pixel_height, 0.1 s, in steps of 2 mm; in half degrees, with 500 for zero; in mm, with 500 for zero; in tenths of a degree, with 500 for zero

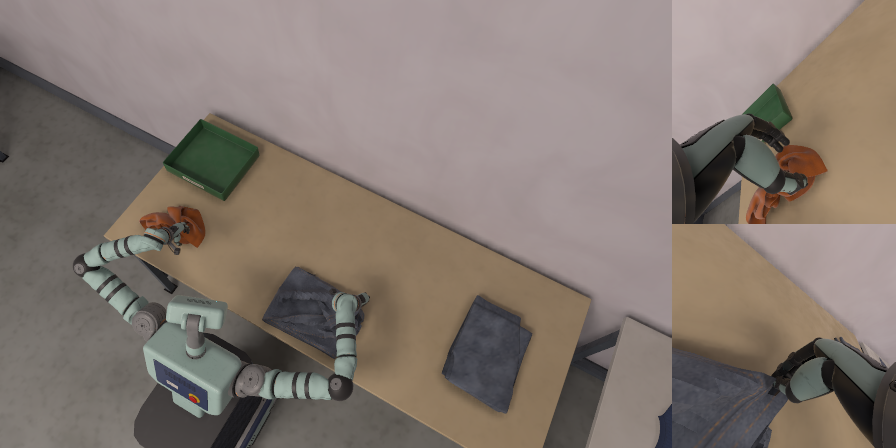R 126 1845 547, -6 100 -5, 85 8 52, 0, tips 14 40 101, 19 45 105, 5 45 105. L -575 1720 778, 1 100 0, -32 0 -95, 43, tips 13 -12 105, 18 -67 105, 3 -68 105. Base. Camera 2741, 2 90 44, 100 -2 0

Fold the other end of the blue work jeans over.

R362301444499496502500t503520488i498482490m499491495 L182237510500500500501t500500500i500500500m500500500 B500500500
